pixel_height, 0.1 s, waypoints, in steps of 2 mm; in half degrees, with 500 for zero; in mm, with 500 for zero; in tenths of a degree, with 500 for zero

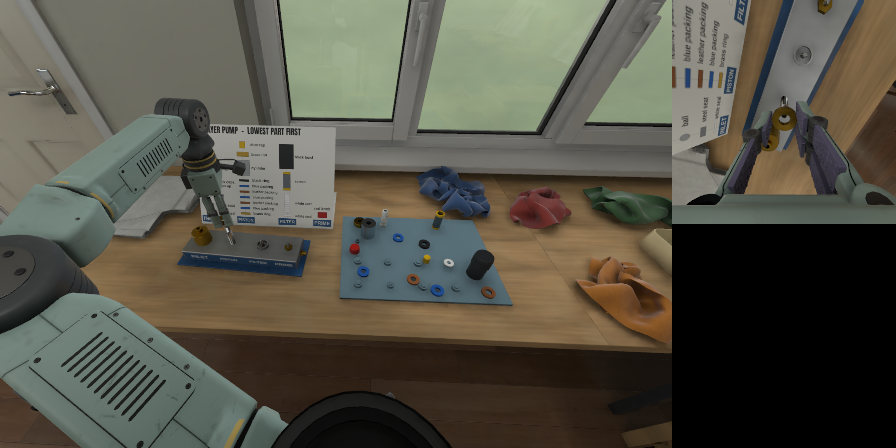R -286 445 495, 0 100 0, 26 0 -96, 29. Base. Camera 1319, 0 69 72, 100 0 0

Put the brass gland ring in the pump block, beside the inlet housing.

R224220426500500500490 B500500500
